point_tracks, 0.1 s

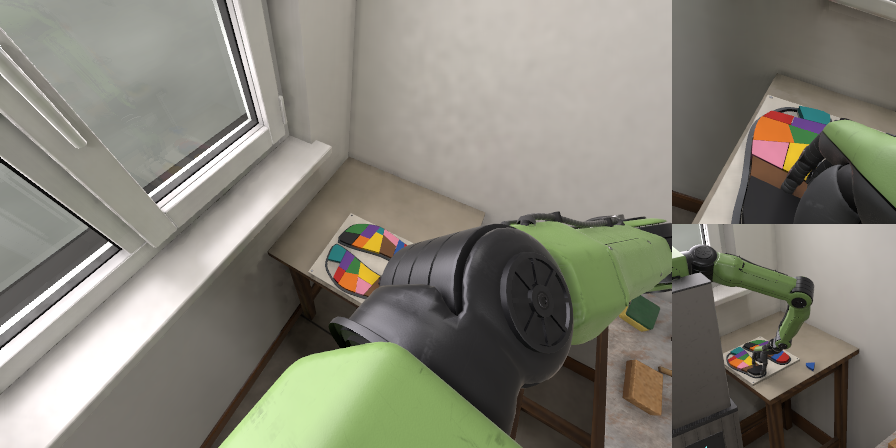R 160 196 773, -22 71 67, -78 -54 31, 31, tips 15 14 124, 15 77 125, 7 43 69, -10 41 61. Base. Head -49 56. Camera 786, 0 -57 -82
0: (407.3, 266.1, 0.693)
1: (398.1, 296.6, 0.765)
2: (383.0, 285.6, 0.781)
3: (0.015, 0.014, 0.124)
4: (0.015, 0.077, 0.125)
5: (0.007, 0.043, 0.069)
6: (-0.010, 0.041, 0.061)
base: (0.000, 0.000, 0.000)
head: (-0.851, 0.969)

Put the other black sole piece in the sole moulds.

0: (407.4, 265.7, 0.694)
1: (398.9, 296.5, 0.766)
2: (383.9, 285.9, 0.782)
